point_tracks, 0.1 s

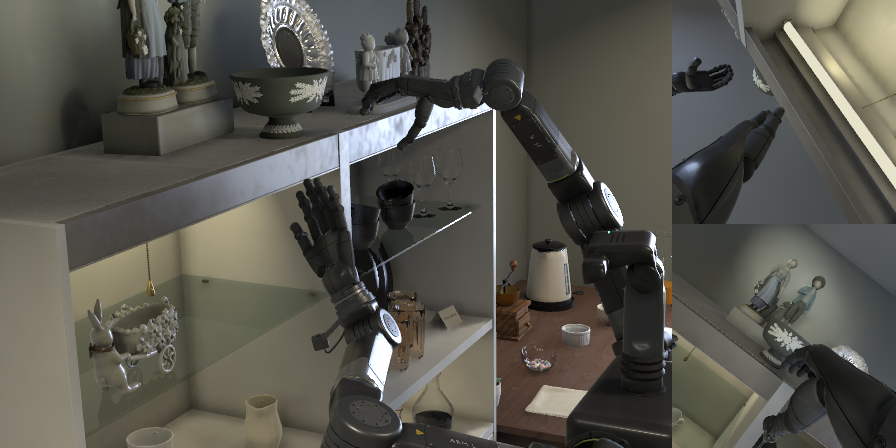R 87 -175 1992, -62 68 39, -72 -69 7, 75, tips 15 1 125, 21 91 125, 4 92 125, -12 92 122, -28 93 108. L -80 5 1774, -73 -53 -43, -13 72 -68, 29, tips 55 -104 74, 27 -143 97, 5 -154 102, -17 -145 98, -40 -123 85. Camera 2008, -4 -97 -24
0: (427.6, 75.2, 1.946)
1: (403.2, 143.1, 1.989)
2: (364.5, 106.5, 1.996)
3: (0.015, 0.001, 0.125)
4: (0.021, 0.091, 0.125)
5: (0.004, 0.092, 0.125)
6: (-0.012, 0.092, 0.122)
7: (-0.028, 0.093, 0.108)
10: (339.5, 265.1, 1.826)
11: (281.9, 237.4, 1.757)
12: (286.8, 214.8, 1.791)
13: (0.055, -0.104, 0.074)
14: (0.027, -0.143, 0.097)
15: (0.005, -0.154, 0.102)
16: (-0.017, -0.145, 0.098)
17: (-0.040, -0.123, 0.085)

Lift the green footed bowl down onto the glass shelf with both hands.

0: (427.1, 68.4, 1.936)
1: (394.3, 132.6, 1.983)
2: (360.1, 91.7, 1.984)
4: (0.021, 0.092, 0.125)
7: (-0.028, 0.094, 0.108)
10: (341.1, 249.0, 1.834)
11: (294.3, 205.1, 1.767)
12: (299.0, 188.4, 1.808)
13: (0.056, -0.104, 0.074)
15: (0.005, -0.153, 0.102)
